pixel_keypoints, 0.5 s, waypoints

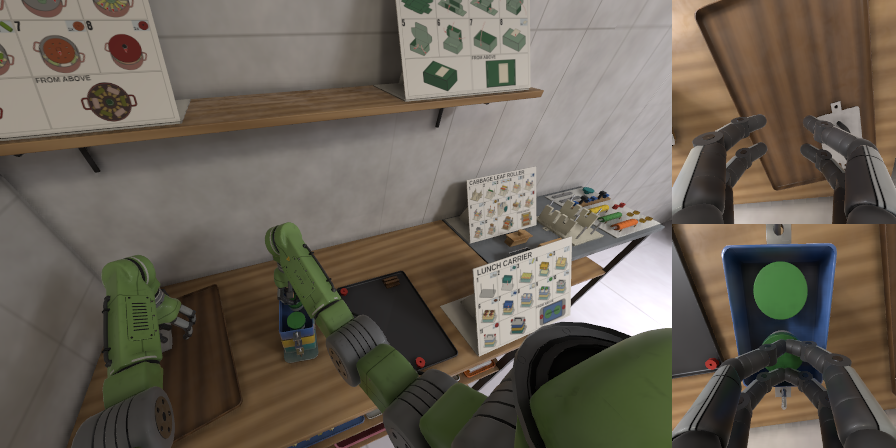R -134 232 799, -1 77 64, -99 10 -13, 0, tips 18 -2 145, 18 7 145, -18 5 145, -18 -4 145. L -454 306 712, 0 76 64, -98 11 -13, 40, tips 18 28 146, 18 -28 146, -18 -28 147, -18 28 147. Base. Camera 1692, 0 -77 -64

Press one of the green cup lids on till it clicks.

R454572501463606502453608501t500532476i500454462m500456462r500543462 L322623502329661501354654502t500500500i500500500m500500500r500501500 B500500500
